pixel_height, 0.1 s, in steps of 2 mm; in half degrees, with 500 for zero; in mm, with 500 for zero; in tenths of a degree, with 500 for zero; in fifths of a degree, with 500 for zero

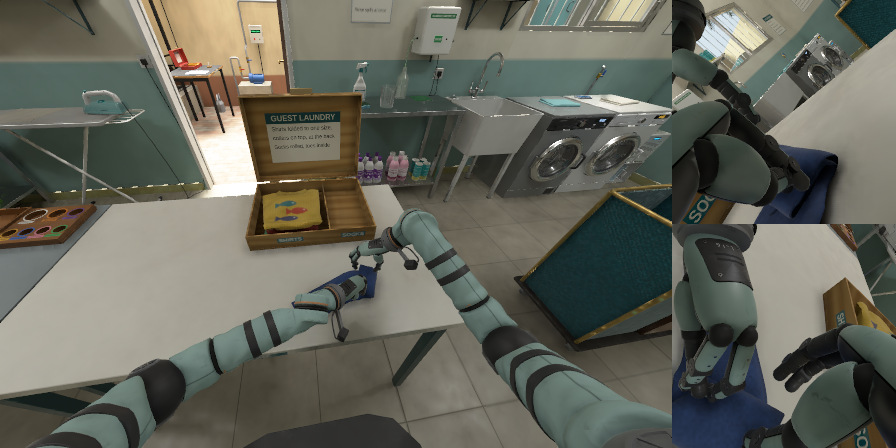R 93 529 392, -2 100 0, -97 -2 24, 43, tips 13 11 105, 18 67 105, 3 67 105. L 85 581 347, 36 87 34, -63 50 -59, 0, tips 11 -45 101, 17 -33 102, 3 -42 105. Base. Head -9 37. Camera 1409, 1 68 74, 100 -1 0

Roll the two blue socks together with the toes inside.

R369269437505500518501t500500500i500500500m500500500 L362290414t508471479i497519486m501513492 B500500500 E500500
